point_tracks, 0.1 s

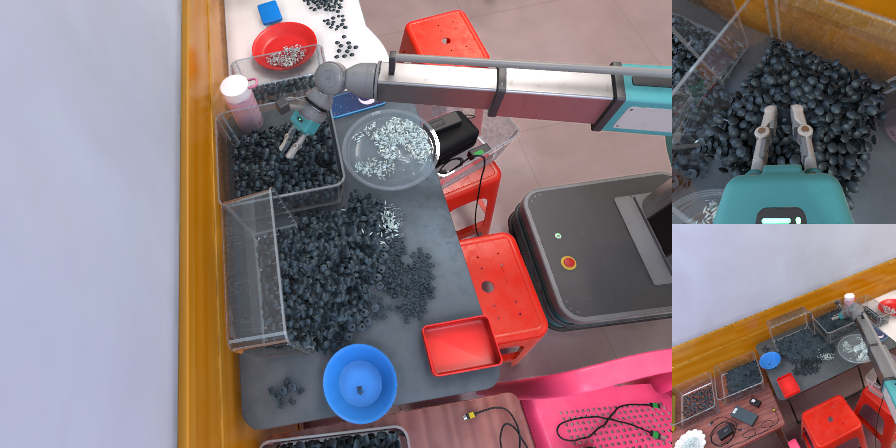R -116 -177 930, -55 73 40, -64 -68 36, 15. Camera 865, -10 -41 -91
0: (313.1, 106.5, 0.882)
1: (291.0, 153.6, 0.924)
2: (282.4, 144.7, 0.937)

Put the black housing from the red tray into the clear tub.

0: (308.0, 112.8, 0.887)
1: (289.8, 157.2, 0.949)
2: (285.1, 152.0, 0.957)
